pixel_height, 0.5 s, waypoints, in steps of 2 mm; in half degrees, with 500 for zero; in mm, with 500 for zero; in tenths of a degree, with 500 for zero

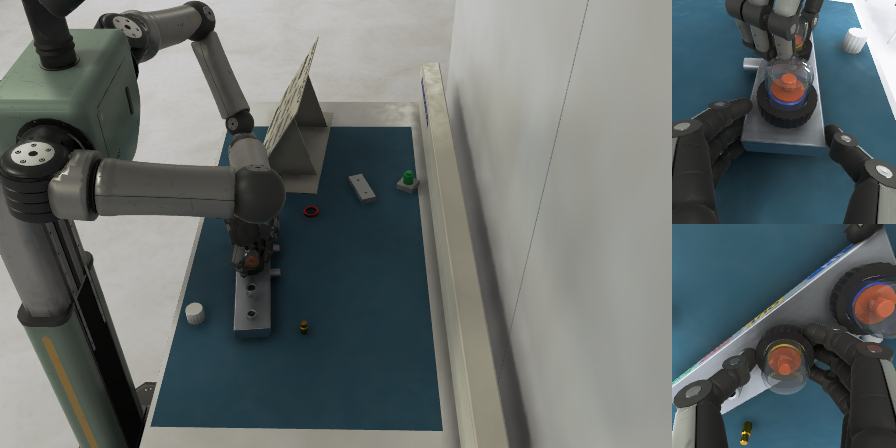R -214 1134 1163, -1 100 0, 47 1 88, 51, tips 0 -34 145, 23 27 146, 0 35 147, -23 27 146. L -223 1160 1280, 9 50 -86, -100 1 -10, 76, tips 0 48 145, 23 -38 147, 0 -46 147, -23 -46 147. Base. Camera 2095, -1 66 75, 100 1 0

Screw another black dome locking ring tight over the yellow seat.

R251261481499556499485t500510498i500499500m500490499r500498500 L252236467500500500485t500496500i500500500m500507500r500507500 B500500500
